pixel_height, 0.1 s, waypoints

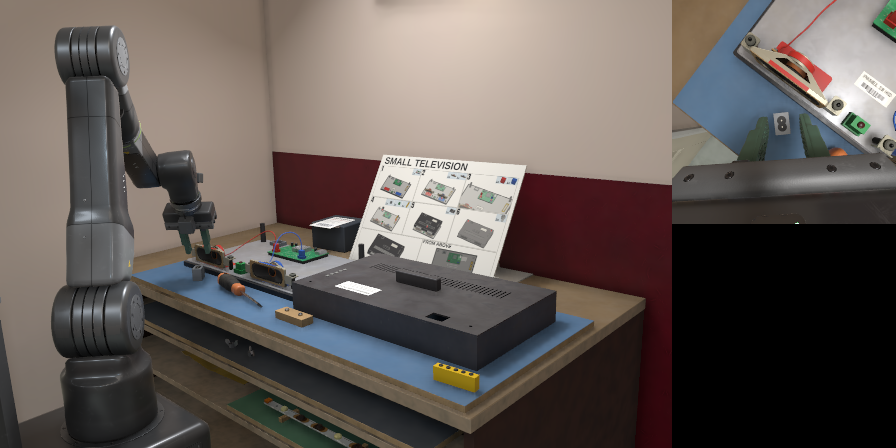R -347 391 1488, 2 91 42, 100 0 -6, 36. Base. Camera 482, -1 23 97, 100 4 0

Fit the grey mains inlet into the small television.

R195251081500497499500 B500500500
